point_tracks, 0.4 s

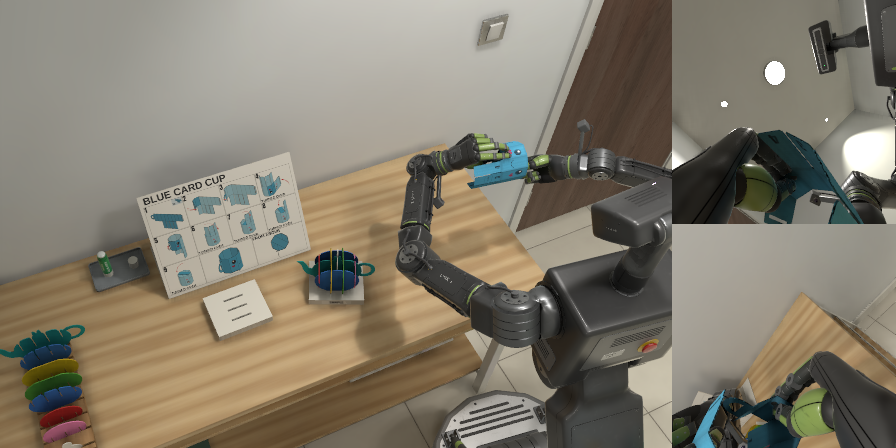R 462 -147 1849, -98 18 -6, -9 -17 98, 0, tips 15 41 124, 24 50 126, 6 52 125, -10 42 56, -22 42 51. L 424 -177 1765, 99 -11 3, -1 24 97, 0, tips 16 -42 124, 24 -52 126, 5 -51 125, -10 -43 56, -22 -42 51. Base. Camera 1643, 3 -62 -79
0: (554.1, 159.4, 1.856)
1: (511.5, 167.6, 1.839)
2: (508.9, 166.9, 1.859)
3: (0.015, 0.041, 0.124)
4: (0.024, 0.050, 0.126)
5: (0.006, 0.052, 0.125)
6: (-0.010, 0.042, 0.056)
7: (-0.022, 0.042, 0.051)
10: (456.2, 157.7, 1.762)
11: (502.3, 153.8, 1.775)
12: (504.2, 151.2, 1.756)
13: (0.016, -0.042, 0.124)
14: (0.024, -0.052, 0.126)
15: (0.005, -0.051, 0.125)
16: (-0.010, -0.043, 0.056)
17: (-0.022, -0.042, 0.051)
base: (0.000, 0.000, 0.000)

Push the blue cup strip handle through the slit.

0: (554.1, 159.2, 1.855)
1: (511.6, 167.6, 1.838)
2: (508.9, 166.4, 1.857)
3: (0.020, 0.076, 0.103)
4: (0.018, 0.031, 0.116)
5: (0.004, 0.034, 0.114)
6: (-0.011, 0.042, 0.056)
10: (456.2, 157.6, 1.761)
11: (502.3, 153.8, 1.775)
12: (504.2, 151.1, 1.756)
13: (0.019, -0.077, 0.104)
14: (0.019, -0.034, 0.118)
15: (0.004, -0.034, 0.114)
16: (-0.011, -0.042, 0.056)
